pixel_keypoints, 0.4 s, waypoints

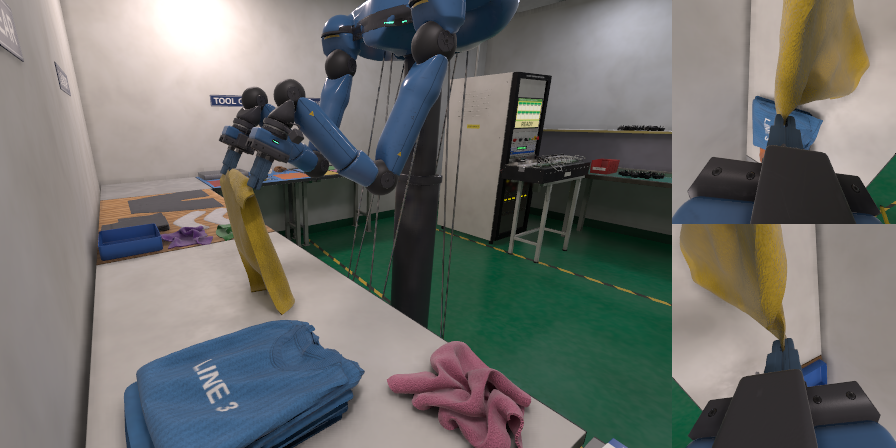R -321 -154 1000, -37 93 2, -75 -29 -59, 5. L -194 -97 814, -38 93 3, 76 29 59, 4. Base. Camera 1278, -1 -96 -29

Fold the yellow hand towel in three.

R402360489389420485383416490 L433364485419439486408431480 B500500500
